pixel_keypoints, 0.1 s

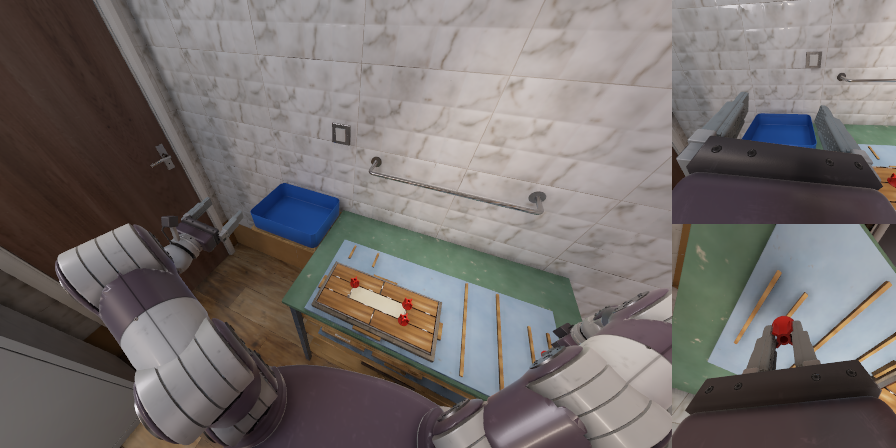R 633 381 652, 2 71 70, -93 27 -25, 26. L -326 -41 647, 34 -71 62, 92 37 -8, 94. Base. Camera 823, 0 -72 -70

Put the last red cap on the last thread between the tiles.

R730658496702678493698684500 L356524500404488500370467500 B500500500
